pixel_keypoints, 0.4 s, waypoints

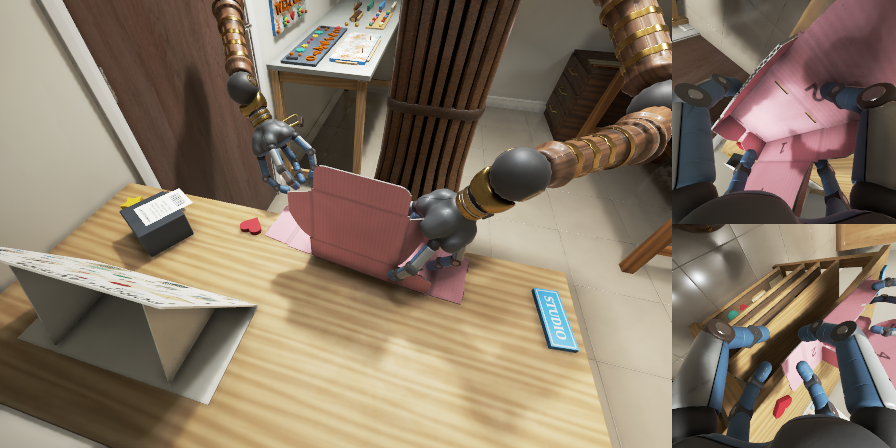R -109 -123 885, 49 84 21, -10 30 -95, 63, tips 0 -42 179, 41 0 179, 0 41 179, -42 0 178. L 155 47 694, -44 43 78, 80 58 13, 139, tips 0 79 179, 87 0 179, 0 -80 179, -82 0 179. Base. Camera 1396, 0 -69 -73

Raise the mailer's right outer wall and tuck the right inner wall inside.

R443410585468458560457464556t500500500i500500500m500501500r500500500 L606498506594561508538498502t500503501i494500500m500500500r501500500 B500500500
